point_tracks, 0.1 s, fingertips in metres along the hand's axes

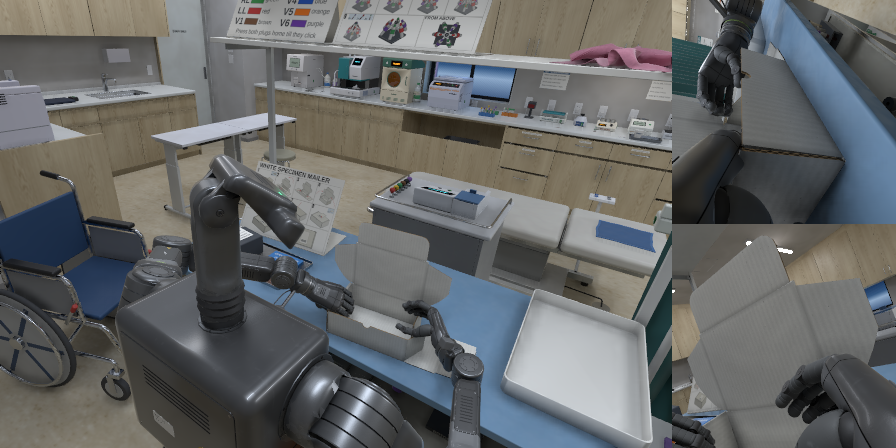R 187 254 1068, -79 -2 61, 41 -76 50, 45, tips 15 16 125, 21 76 125, 4 76 125, -12 77 122, -23 79 108. L 9 266 1171, 34 54 77, -87 -13 48, 27, tips 15 -25 124, 21 -68 125, 4 -68 125, -13 -69 122, -27 -71 109. Base. Camera 788, 4 -89 -45
0: (445.4, 323.5, 0.995)
1: (399.3, 326.1, 1.052)
2: (406.9, 305.3, 1.085)
3 thumb: (0.015, 0.016, 0.125)
4 index: (0.021, 0.076, 0.125)
5 middle: (0.004, 0.076, 0.125)
6 ring: (-0.012, 0.077, 0.122)
7 little: (-0.023, 0.079, 0.108)
10: (323.5, 295.7, 1.079)
11: (331.1, 309.8, 1.183)
12: (344.9, 313.6, 1.160)
13 thumb: (0.015, -0.025, 0.124)
14 index: (0.021, -0.068, 0.125)
15 middle: (0.004, -0.068, 0.125)
16 ring: (-0.013, -0.069, 0.122)
17 little: (-0.027, -0.071, 0.109)
base: (0.000, 0.000, 0.000)

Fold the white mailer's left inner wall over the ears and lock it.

0: (443.6, 327.2, 1.001)
1: (397.5, 329.3, 1.057)
2: (405.7, 307.9, 1.091)
3 thumb: (0.011, 0.014, 0.124)
4 index: (0.021, 0.076, 0.126)
6 ring: (-0.013, 0.076, 0.122)
7 little: (-0.028, 0.077, 0.110)
10: (323.0, 295.0, 1.079)
11: (330.2, 307.6, 1.185)
12: (344.5, 312.1, 1.162)
14 index: (0.021, -0.069, 0.125)
15 middle: (0.004, -0.069, 0.125)
16 ring: (-0.013, -0.070, 0.122)
